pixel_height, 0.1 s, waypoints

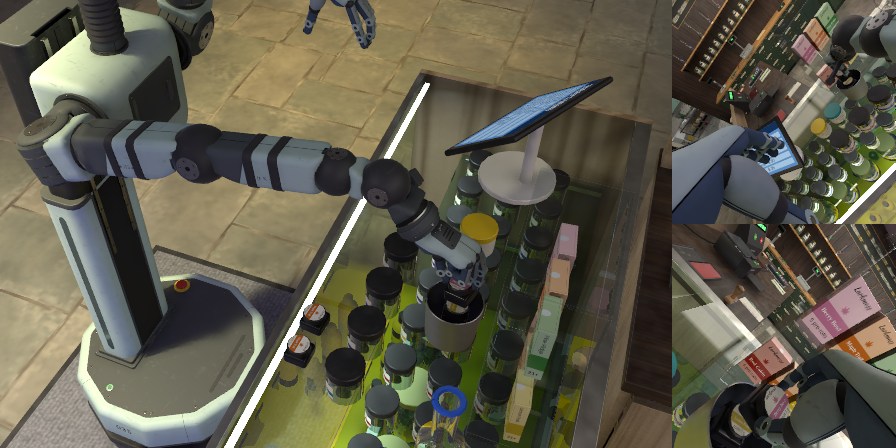R 185 848 699, 16 98 -8, 88 -18 -45, 21, tips 12 17 104, 12 62 105, 5 38 53, -8 36 47. L -2 627 1023, 0 100 0, -93 0 38, 81, tips 13 10 103, 18 -89 104, 3 -89 105, -11 -90 102. Camera 975, 0 72 69, 100 0 0

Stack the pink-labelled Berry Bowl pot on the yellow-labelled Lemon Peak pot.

R459285114500500500486t501511498i501489498m500500500r500499501 L335034348500500500500
